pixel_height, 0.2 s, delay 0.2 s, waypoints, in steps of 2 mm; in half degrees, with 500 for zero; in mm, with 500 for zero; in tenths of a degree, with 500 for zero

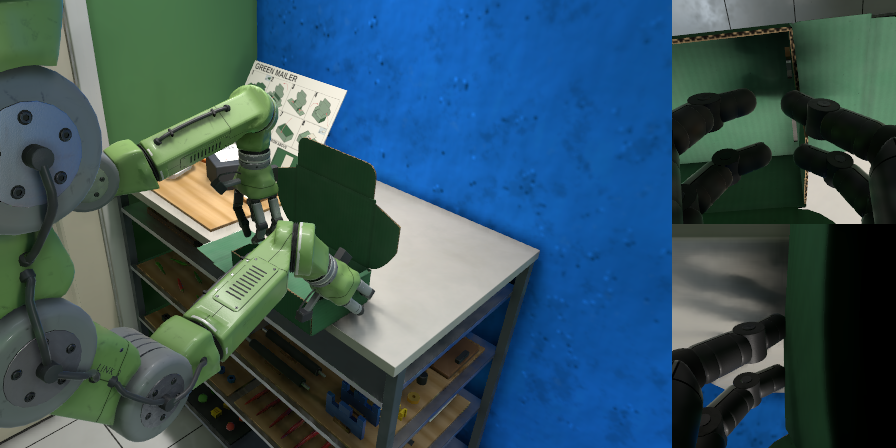R 75 608 793, 45 74 50, -74 0 67, 4, tips 18 -4 143, 18 16 143, -18 14 145, -18 -5 144. L -128 538 908, 1 100 1, -62 0 79, 14, tips 18 5 143, 18 -24 144, -18 -15 141, -18 14 141. Base. Camera 1459, 3 49 87, 100 -6 0

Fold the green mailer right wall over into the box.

R348301427500500500496t500508496i500490495m500481491r500517490 L222212479508503493545t500527504i500484503m500479505r500521506 B500500500
